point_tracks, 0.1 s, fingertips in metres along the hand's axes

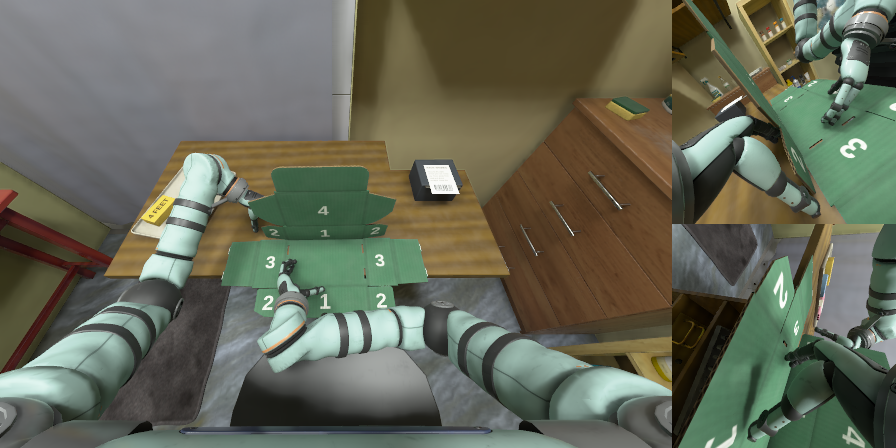R -74 132 559, 49 -11 86, -77 -51 37, 81, tips 13 -11 103, 18 90 104, 4 90 106. L -167 10 599, 16 74 66, -99 10 13, 81, tips 13 11 103, 18 -89 104, 3 -90 105. Base. Head 0 48. Camera 1318, 0 -54 -84
0: (269.5, 294.4, 0.455)
1: (320.3, 288.3, 0.540)
2: (291.1, 264.0, 0.578)
3 thumb: (0.013, -0.011, 0.103)
4 index: (0.018, 0.090, 0.104)
5 middle: (0.004, 0.090, 0.106)
10: (254.6, 189.1, 0.521)
11: (254.7, 228.5, 0.606)
12: (290.5, 224.8, 0.593)
13 thumb: (0.013, 0.011, 0.103)
14 index: (0.018, -0.089, 0.104)
15 middle: (0.003, -0.090, 0.105)
base: (0.000, 0.000, 0.000)
head: (-0.001, 0.838)

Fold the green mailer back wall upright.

0: (269.8, 294.4, 0.464)
1: (320.8, 288.8, 0.546)
2: (292.0, 265.7, 0.587)
3 thumb: (0.014, -0.011, 0.103)
4 index: (0.037, 0.088, 0.102)
10: (255.0, 187.8, 0.526)
11: (255.2, 227.1, 0.611)
12: (290.5, 223.4, 0.598)
13 thumb: (0.013, 0.011, 0.104)
15 middle: (0.004, -0.090, 0.105)
